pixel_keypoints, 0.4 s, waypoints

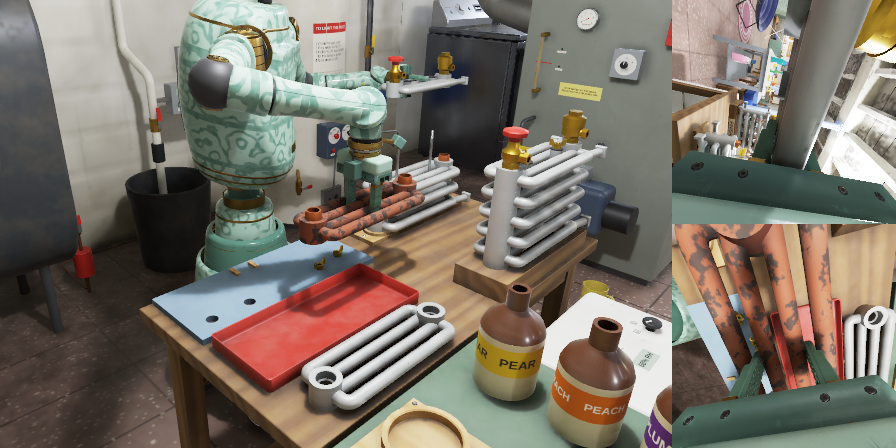R 55 -32 1147, -2 91 42, 71 31 -63, 55. L 304 -479 1879, 70 28 -66, 0 -92 -39, 23. Base. Camera 631, 2 -91 -42

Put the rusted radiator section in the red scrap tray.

R505442449492518450515534453 L559282498586282500587291496 B500500500
